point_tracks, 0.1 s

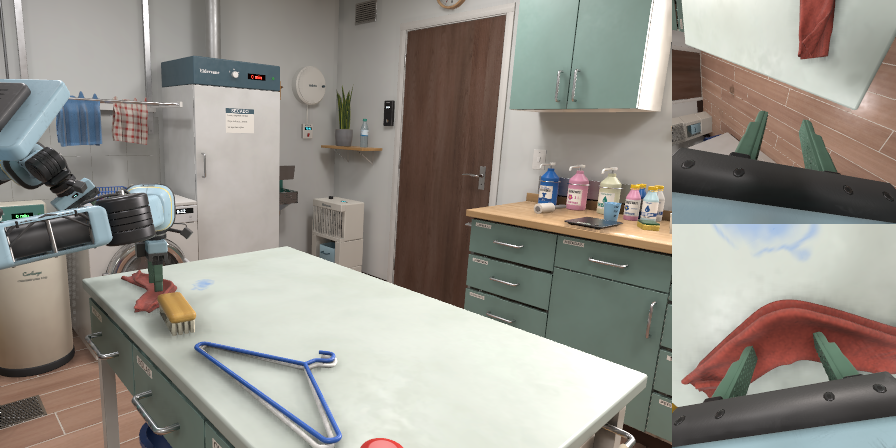R -480 155 1285, -3 98 19, 50 18 -85, 70. L -673 -1 1373, 41 74 54, -64 65 -41, 40. Base. Camera 1300, 3 -98 -20
0: (152.7, 237.4, 1.262)
1: (151.6, 276.8, 1.323)
2: (157.9, 286.4, 1.247)
10: (68.4, 189.7, 1.309)
11: (89.1, 229.4, 1.361)
12: (106.9, 215.7, 1.385)
base: (0.000, 0.000, 0.000)

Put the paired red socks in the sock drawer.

0: (152.8, 239.0, 1.263)
1: (151.7, 278.3, 1.324)
2: (158.0, 287.9, 1.248)
